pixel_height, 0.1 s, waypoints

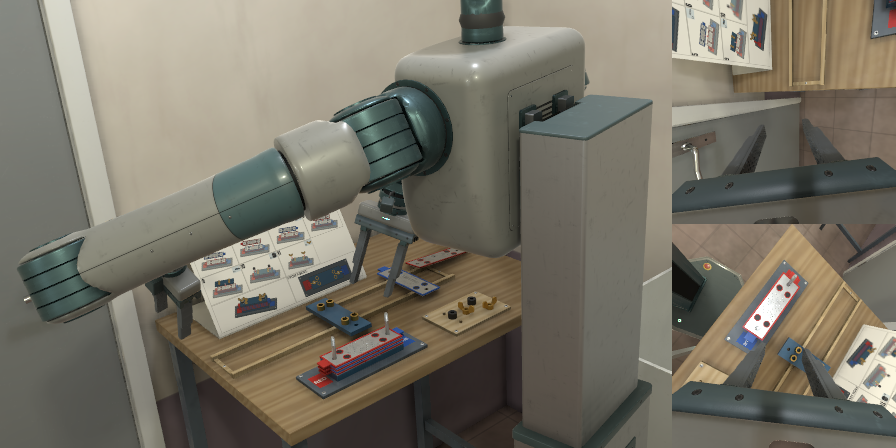R 6 733 1474, -33 94 -9, -86 -26 44, 68. L -385 705 1339, -20 88 42, 63 45 -64, 68. Base. Camera 864, -4 37 93, 100 9 0

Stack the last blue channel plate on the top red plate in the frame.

R378272131515480498500 L172317160 B500500500
